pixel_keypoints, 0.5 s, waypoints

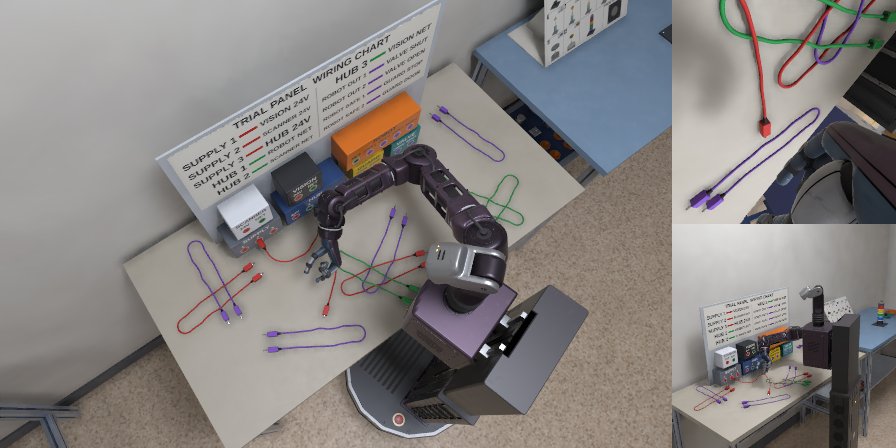R -60 135 1246, -67 74 5, 70 60 37, 17, tips 12 19 104, 13 60 105, 6 37 62, -8 33 56, -18 33 50. Base. Camera 1322, -1 -38 -92

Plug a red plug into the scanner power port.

R504544504485600533498606521t500500500i500500500m500500500r500500500l500500500 B500500500
